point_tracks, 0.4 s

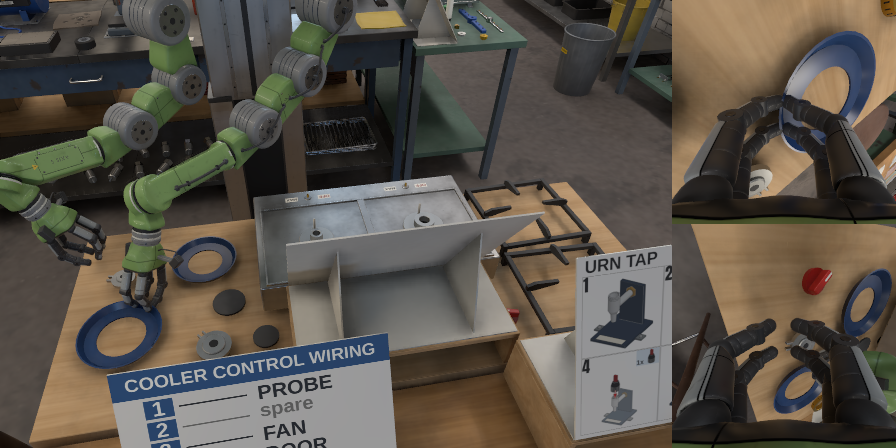R -571 67 1155, 44 63 64, 88 -42 -19, 15, tips 18 -16 147, 18 15 146, -18 15 146, -18 -16 146. L -433 179 1102, -15 95 28, -32 22 -92, 0, tips 18 4 146, 18 -7 145, -18 -7 145, -18 5 145. Base. Camera 880, -1 -75 -66
0: (50.8, 219.3, 1.078)
1: (86.4, 254.7, 1.158)
2: (98.1, 248.6, 1.151)
3: (0.018, -0.016, 0.147)
4: (0.018, 0.015, 0.146)
5: (-0.018, 0.015, 0.146)
6: (-0.018, -0.016, 0.146)
10: (144.7, 253.1, 1.069)
11: (139.3, 304.5, 1.093)
12: (145.3, 301.2, 1.112)
13: (0.018, 0.004, 0.146)
14: (0.018, -0.007, 0.145)
15: (-0.018, -0.007, 0.145)
16: (-0.018, 0.005, 0.145)
base: (0.000, 0.000, 0.000)

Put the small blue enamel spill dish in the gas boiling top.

0: (50.9, 219.4, 1.078)
1: (86.4, 254.8, 1.158)
2: (98.2, 248.6, 1.151)
4: (0.018, 0.016, 0.146)
5: (-0.018, 0.016, 0.146)
6: (-0.018, -0.016, 0.147)
10: (148.4, 244.7, 1.074)
11: (138.4, 297.7, 1.082)
12: (144.4, 295.6, 1.102)
13: (0.018, -0.022, 0.128)
14: (0.018, 0.030, 0.118)
15: (-0.018, 0.030, 0.119)
16: (-0.018, -0.030, 0.119)
